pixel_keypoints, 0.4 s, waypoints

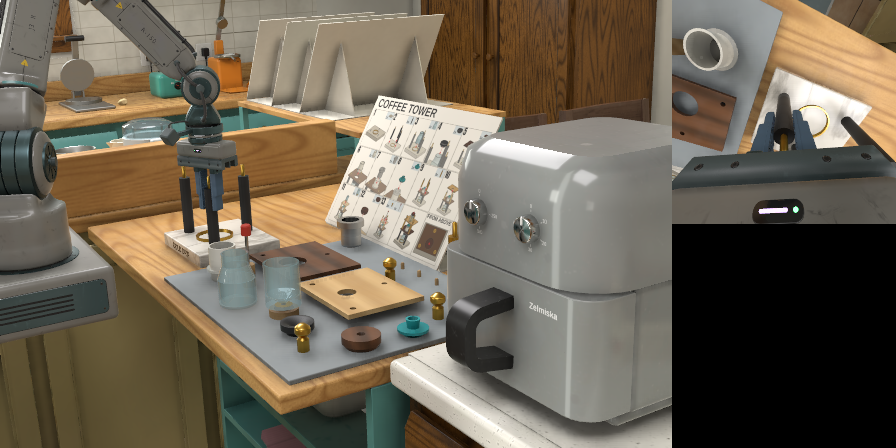R -239 -40 1698, 5 96 28, -83 -12 54, 22. Base. Camera 1422, -5 -96 -27

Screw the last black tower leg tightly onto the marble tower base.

R370376500387468506362469494
